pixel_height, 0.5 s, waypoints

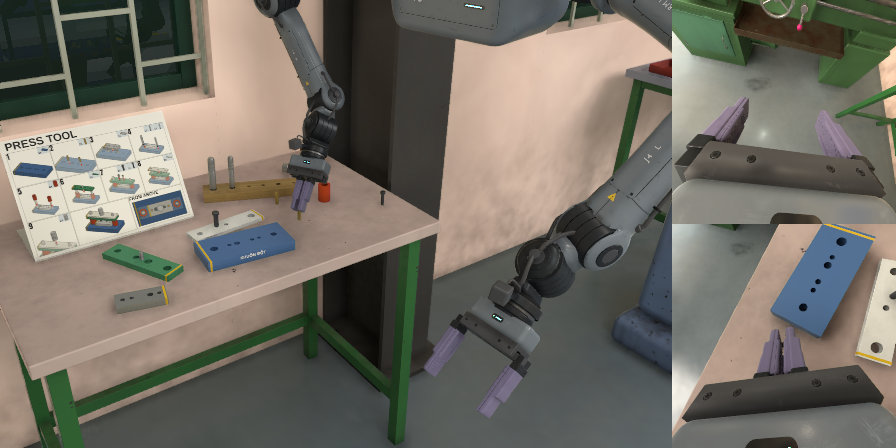R -84 772 1501, -25 77 -59, -92 0 39, 8. L 182 660 733, -59 67 -44, -60 0 80, 94. Base. Camera 854, 1 48 88, 100 -1 0

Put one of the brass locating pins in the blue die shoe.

R233217096500564500492 L458385194 B500500500
